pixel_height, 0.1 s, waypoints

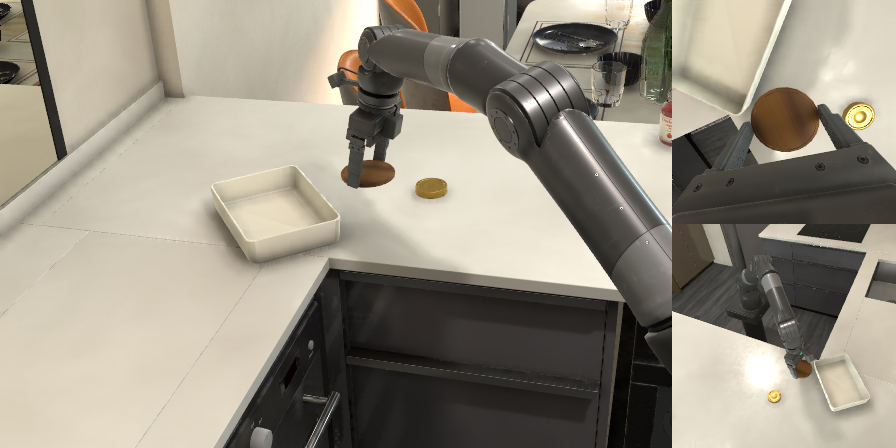R 3 743 1504, -18 98 9, 46 0 89, 92. Camera 850, -3 49 87, 100 7 0

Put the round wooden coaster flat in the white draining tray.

R336170108500500500490
